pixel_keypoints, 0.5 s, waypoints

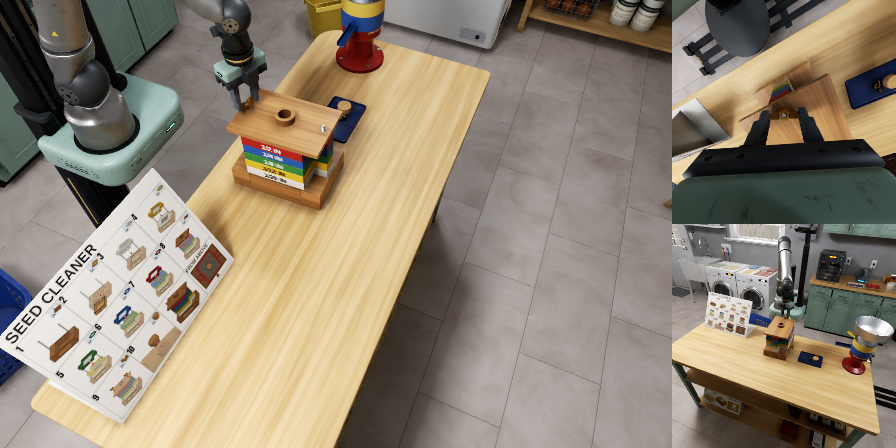R -216 -297 1208, -2 57 82, 72 -56 41, 41. Base. Camera 1052, 1 -57 -82

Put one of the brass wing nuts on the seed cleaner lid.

R403252500397325497423304503 B500500500
